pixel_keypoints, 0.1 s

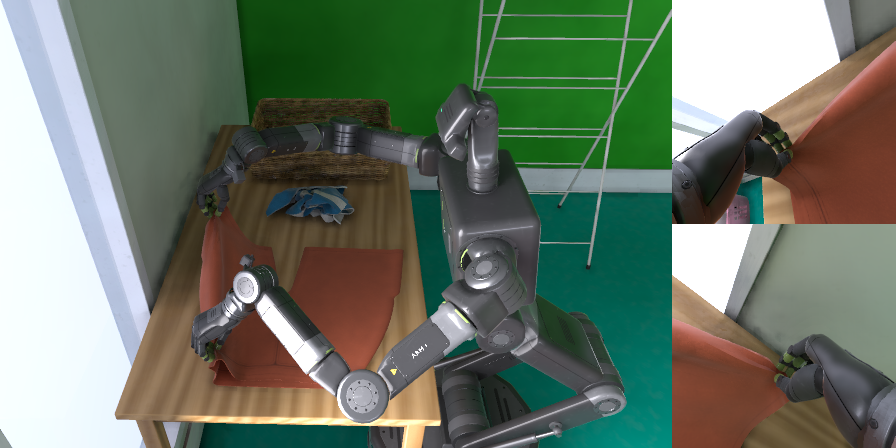R -317 -31 1515, -1 78 62, -100 1 -2, 2, tips 18 43 122, 23 61 125, 3 59 125, -12 54 122, -28 56 109. L -266 271 1271, 0 78 62, 99 -8 10, 0, tips 17 -44 122, 22 -59 125, 4 -59 124, -12 -55 122, -28 -57 109. Base. Camera 1080, 0 -78 -62

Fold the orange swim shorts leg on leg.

R380417493388474493383474493t501523488i498483493m501492496r500500500l500500500 L376620496388676496379677496t503476488i498516494m500506497r500500500l500500500 B500500500
